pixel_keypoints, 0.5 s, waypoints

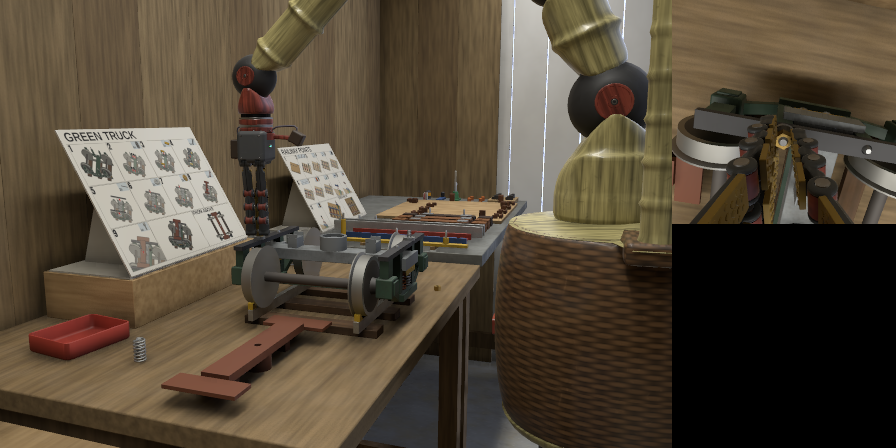R -148 1 1225, 1 99 16, 15 -16 98, 11. Base. Camera 364, -1 -99 -16

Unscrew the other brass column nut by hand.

R421406500428500507417499493 B500500500
